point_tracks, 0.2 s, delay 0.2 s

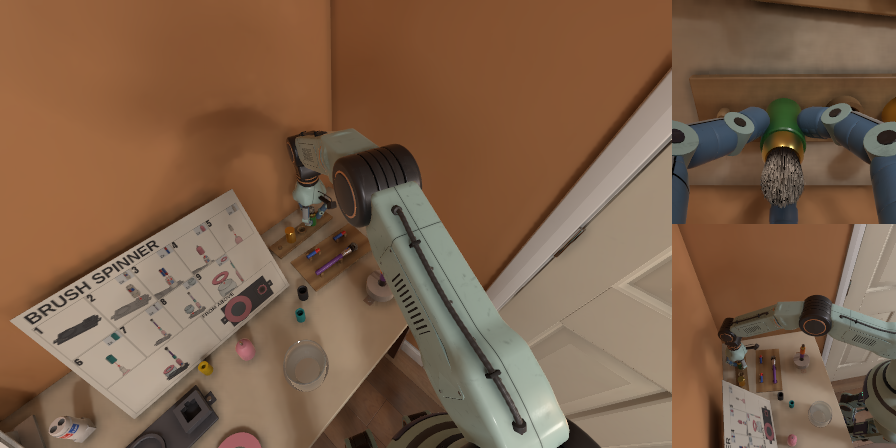R -75 -24 913, 0 64 77, -96 22 -18, 22, tips 0 -19 146, 16 9 146, -17 10 146. Base. Camera 728, 0 -64 -77
0: (307.9, 186.9, 0.820)
1: (317.4, 213.9, 0.916)
2: (304.2, 216.8, 0.909)
3: (0.000, -0.019, 0.146)
4: (0.016, 0.009, 0.146)
5: (-0.017, 0.010, 0.146)
base: (0.000, 0.000, 0.000)

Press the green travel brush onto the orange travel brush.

0: (307.0, 175.4, 0.788)
1: (314.5, 205.1, 0.883)
2: (305.7, 207.0, 0.878)
3: (0.000, -0.009, 0.142)
4: (0.004, 0.003, 0.140)
5: (-0.004, 0.003, 0.140)
